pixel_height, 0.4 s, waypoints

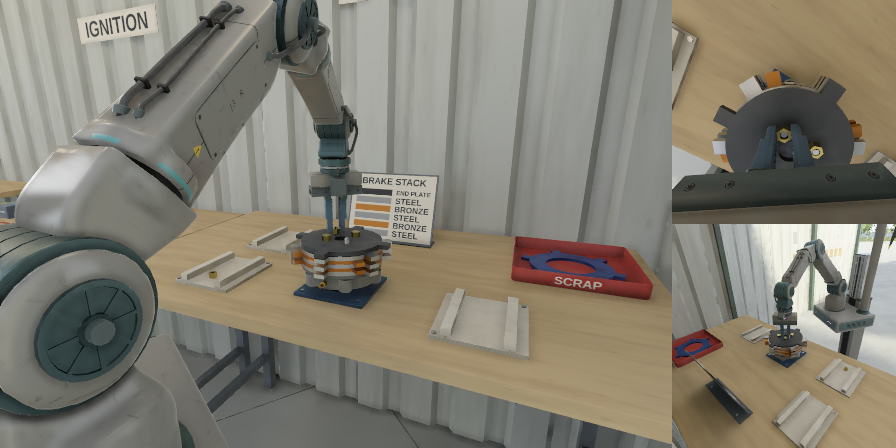R -5 234 835, 0 100 2, 98 0 20, 16. Base. Camera 370, 0 27 96, 100 2 0

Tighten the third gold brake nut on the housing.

R335226135499612501484 B500500500
